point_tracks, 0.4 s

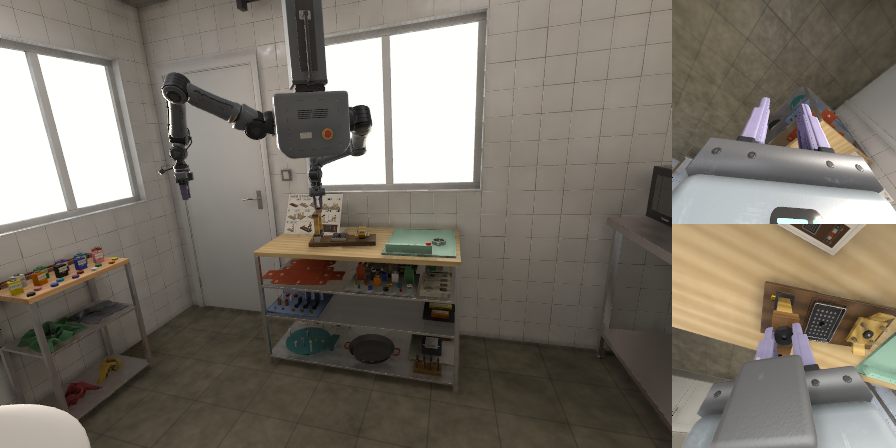R -112 -107 2155, 7 97 25, 97 -12 23, 25. L -734 -134 1673, 7 97 25, -21 -23 95, 40. Base. Camera 655, -7 -97 -25
0: (315.8, 187.3, 2.126)
1: (313.8, 206.5, 2.150)
2: (320.7, 205.7, 2.160)
10: (181.0, 171.1, 1.643)
11: (186.6, 194.7, 1.701)
12: (184.1, 196.6, 1.644)
base: (0.000, 0.000, 0.000)

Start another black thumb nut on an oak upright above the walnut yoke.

0: (315.9, 187.3, 2.126)
1: (315.8, 206.2, 2.156)
2: (319.0, 206.0, 2.155)
10: (181.0, 171.0, 1.643)
11: (186.6, 194.7, 1.701)
12: (184.1, 196.6, 1.644)
